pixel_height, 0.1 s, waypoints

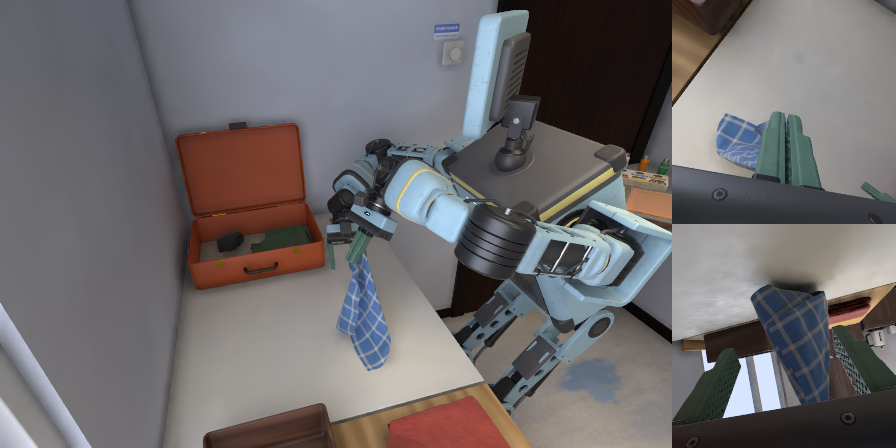R 14 650 889, 7 51 -86, 100 0 9, 80. L 21 507 718, -47 82 -33, -57 0 82, 2. Base. Camera 773, -2 50 86, 100 3 0

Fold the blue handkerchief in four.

R348263120500500500500 L352254261499502501498 B500500500
